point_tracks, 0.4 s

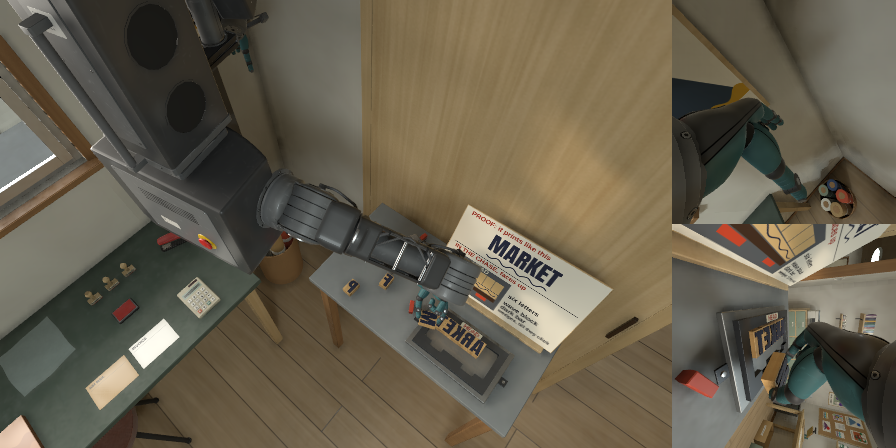R 285 284 1236, -20 96 20, 94 24 -23, 30, tips 16 16 125, 15 76 125, 6 45 63, -10 42 56. L -291 -517 1269, 8 53 84, 51 71 -49, 96, tips 15 12 123, 21 -106 124, 4 -106 125, -13 -107 122. Base. Camera 1300, -6 -53 -84
0: (438.1, 279.6, 1.212)
1: (420.3, 313.8, 1.242)
2: (436.5, 318.6, 1.230)
3: (0.016, 0.016, 0.125)
4: (0.015, 0.076, 0.125)
5: (0.006, 0.045, 0.063)
6: (-0.010, 0.042, 0.056)
10: (230.7, 21.5, 1.168)
11: (249.7, 67.4, 1.240)
12: (235.1, 48.7, 1.298)
13: (0.015, 0.012, 0.123)
14: (0.021, -0.106, 0.124)
15: (0.004, -0.106, 0.125)
16: (-0.013, -0.107, 0.122)
base: (0.000, 0.000, 0.000)

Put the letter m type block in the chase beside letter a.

0: (451.5, 294.3, 1.181)
1: (452.6, 333.4, 1.201)
2: (463.7, 330.6, 1.203)
3: (0.016, 0.033, 0.122)
4: (0.017, 0.057, 0.121)
10: (230.8, 21.4, 1.167)
11: (249.7, 67.4, 1.240)
12: (235.1, 48.6, 1.297)
